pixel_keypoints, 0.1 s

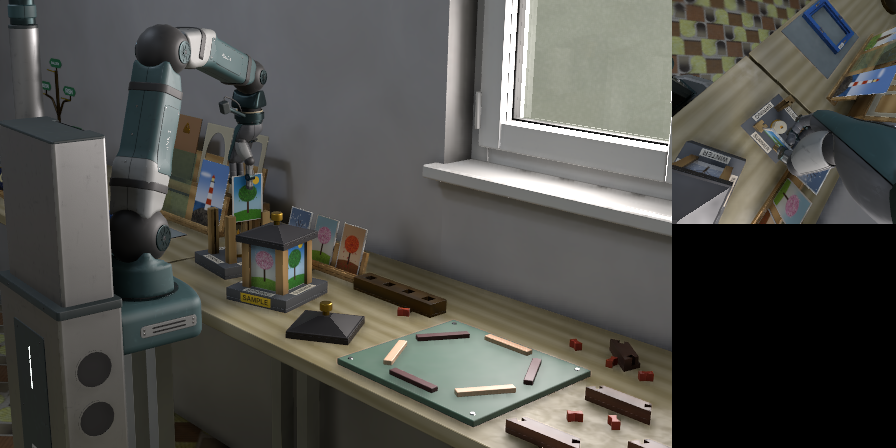R -181 -86 2235, 38 90 -23, -50 41 76, 0, tips 19 59 116, 23 68 97, 5 70 104. Base. Camera 710, 1 -96 -26

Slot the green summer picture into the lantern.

R398385503420453502414460504t501505497i500499500m500500500 B500500500
